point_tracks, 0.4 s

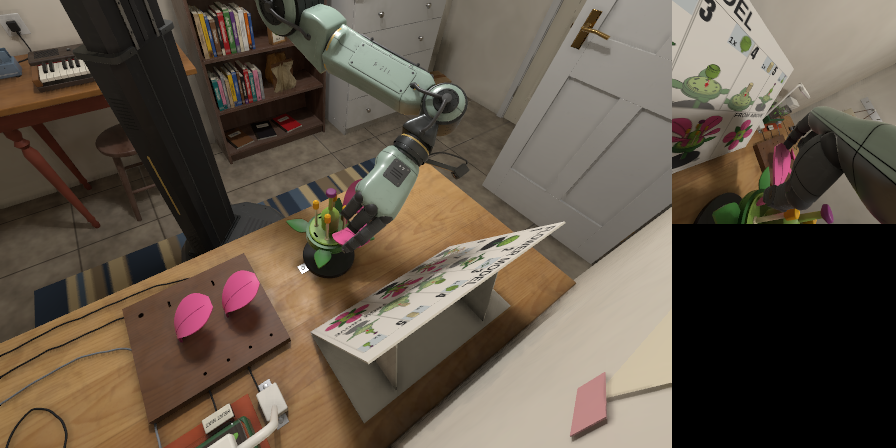R 40 17 580, -48 59 65, -39 52 -76, 47, tips 20 10 149, 20 98 150, 8 55 76, -13 52 68. Base. Camera 1470, 4 -63 -78
0: (394.0, 190.3, 0.502)
1: (361.5, 222.6, 0.605)
2: (349.6, 241.8, 0.554)
3: (0.020, 0.010, 0.149)
4: (0.020, 0.098, 0.150)
5: (0.008, 0.055, 0.076)
6: (-0.013, 0.052, 0.068)
base: (0.000, 0.000, 0.000)

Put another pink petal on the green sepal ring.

0: (394.1, 190.5, 0.502)
1: (362.1, 222.3, 0.607)
2: (349.4, 242.7, 0.553)
3: (0.020, 0.007, 0.149)
4: (0.020, 0.102, 0.150)
6: (-0.013, 0.051, 0.068)
